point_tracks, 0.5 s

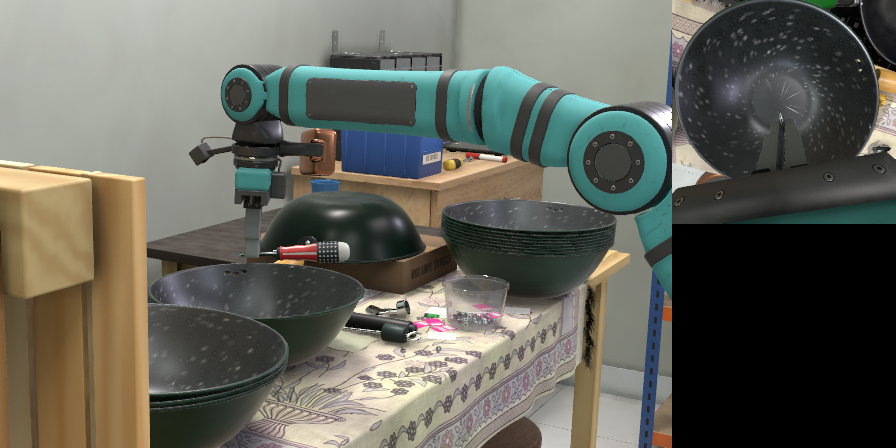R -121 36 1527, -5 98 18, 1 -18 98, 5. Camera 492, 2 -98 -20
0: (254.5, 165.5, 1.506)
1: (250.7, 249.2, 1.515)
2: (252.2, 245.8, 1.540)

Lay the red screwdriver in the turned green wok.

0: (218.9, 236.9, 1.486)
1: (215.9, 320.6, 1.499)
2: (216.2, 316.6, 1.518)
